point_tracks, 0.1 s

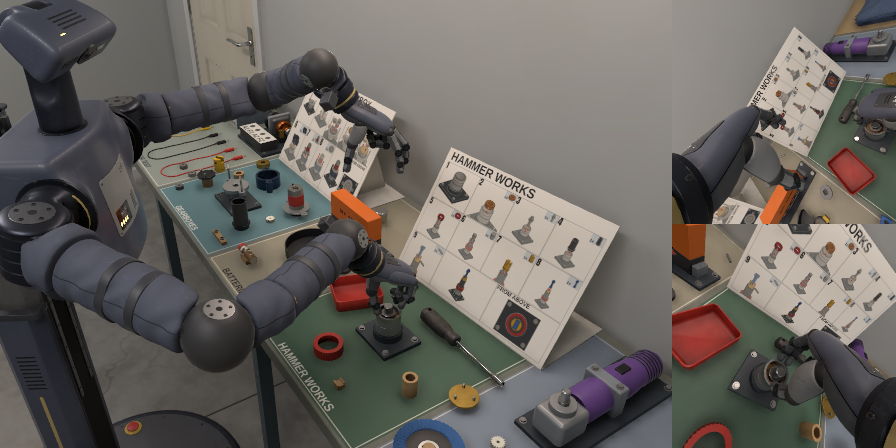R 103 157 1165, 2 85 53, 86 -28 42, 35, tips 15 22 124, 23 72 126, 6 71 125, -10 40 66, -21 39 60. L 76 -116 1199, 2 85 53, -100 2 1, 92, tips 15 7 124, 23 -98 126, 6 -101 125, -10 -40 66, -22 -39 60. Base. Camera 836, -2 -85 -53
0: (389.9, 252.7, 1.102)
1: (376.2, 308.3, 1.154)
2: (399.3, 298.8, 1.177)
3: (0.015, 0.022, 0.124)
4: (0.023, 0.072, 0.126)
5: (0.006, 0.071, 0.125)
6: (-0.010, 0.040, 0.066)
7: (-0.021, 0.039, 0.060)
10: (374.1, 108.0, 1.135)
11: (345.2, 165.4, 1.200)
12: (401.2, 164.5, 1.198)
13: (0.015, 0.007, 0.124)
14: (0.023, -0.098, 0.126)
15: (0.006, -0.101, 0.125)
16: (-0.010, -0.040, 0.066)
17: (-0.022, -0.039, 0.060)
base: (0.000, 0.000, 0.000)

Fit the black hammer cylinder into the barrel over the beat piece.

0: (389.6, 252.4, 1.102)
1: (376.0, 307.9, 1.154)
2: (399.1, 298.5, 1.177)
3: (0.016, 0.022, 0.124)
7: (-0.021, 0.039, 0.059)
10: (356.9, 110.4, 1.165)
11: (335.1, 165.0, 1.234)
12: (379.0, 166.7, 1.224)
13: (0.015, -0.005, 0.124)
14: (0.024, -0.086, 0.125)
15: (0.006, -0.089, 0.125)
17: (-0.021, -0.039, 0.060)
